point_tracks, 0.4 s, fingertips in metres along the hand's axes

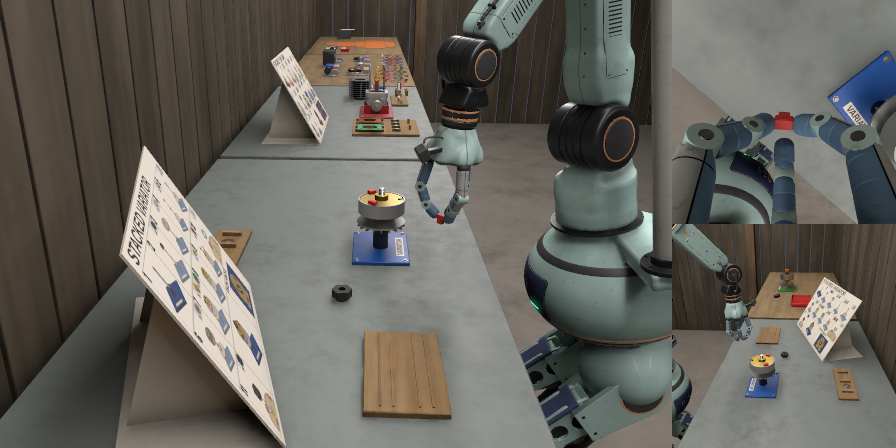R 186 -21 1077, -8 93 36, -27 -37 89, 16, tips 0 -17 147, 14 9 146, -12 7 146. Base. Camera 512, 0 -93 -37
0: (454.4, 142.2, 1.034)
1: (448.3, 214.3, 1.061)
2: (439.5, 207.0, 1.093)
3 thumb: (0.000, -0.017, 0.147)
4 index: (0.014, 0.009, 0.146)
5 middle: (-0.012, 0.007, 0.146)
base: (0.000, 0.000, 0.000)

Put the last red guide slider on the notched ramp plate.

0: (438.5, 116.0, 1.087)
1: (424.9, 184.1, 1.116)
2: (426.5, 179.0, 1.147)
3 thumb: (0.000, -0.016, 0.146)
4 index: (0.012, 0.007, 0.145)
